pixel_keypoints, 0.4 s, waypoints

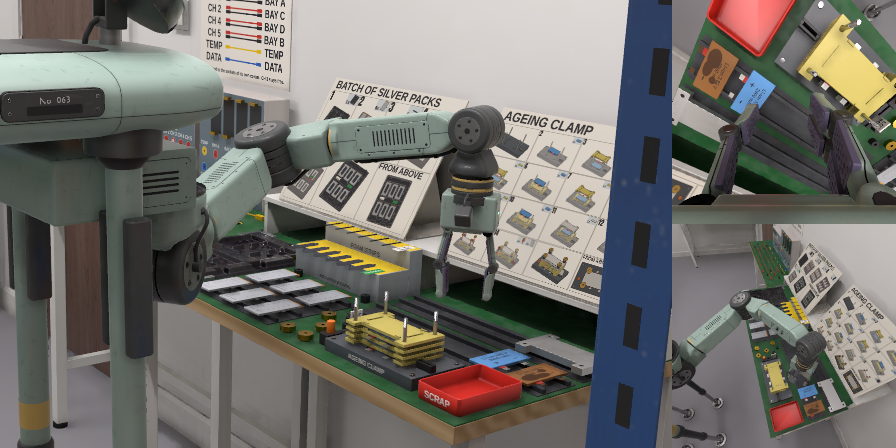R 200 96 1735, -5 97 22, -96 -10 25, 56. Base. Camera 1424, 4 -97 -23

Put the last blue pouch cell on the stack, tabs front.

R669548509681668499645649520 B501499500
